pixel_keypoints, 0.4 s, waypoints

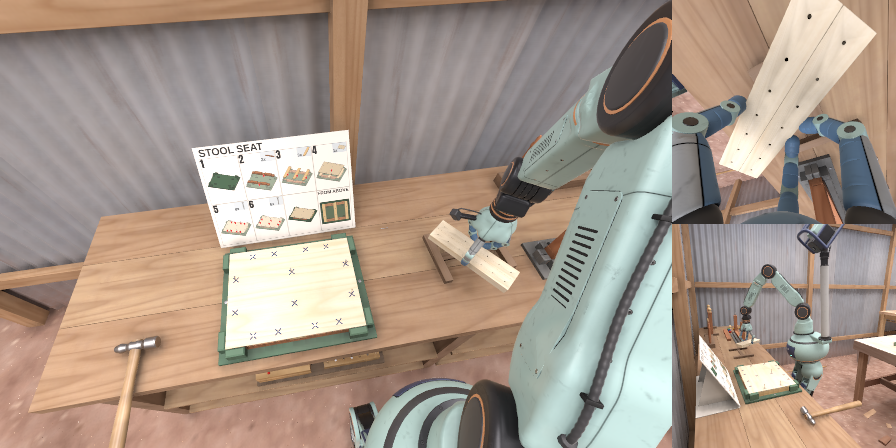R 366 62 763, 0 58 81, 70 -58 42, 52, tips 0 -54 147, 14 20 142, -13 20 142. Base. Head -10 54. Camera 1552, 0 -58 -81

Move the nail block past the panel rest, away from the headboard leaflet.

R661522452639576455640546460t500526496i497485496m503485496
